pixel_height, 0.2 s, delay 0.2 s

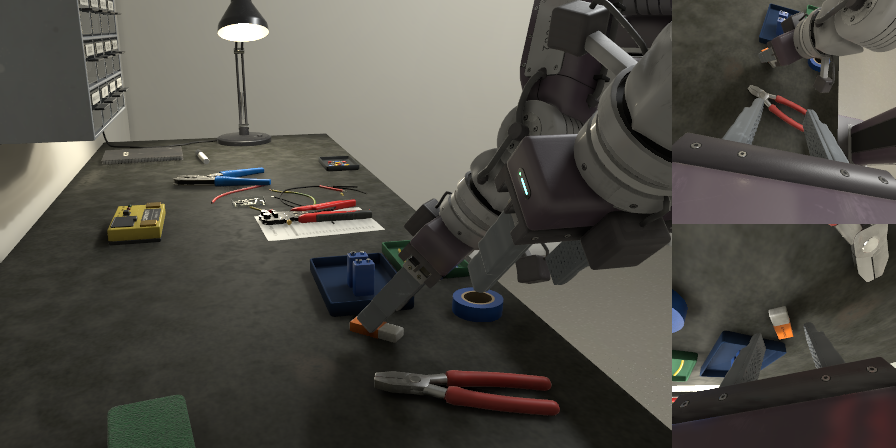R 54 307 642, -52 79 33, -53 0 -85, 54. L 142 176 435, -14 71 69, 98 0 20, 54. Camera 344, 0 31 95, 100 1 0

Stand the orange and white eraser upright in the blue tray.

R378319019500500500500 L522267168
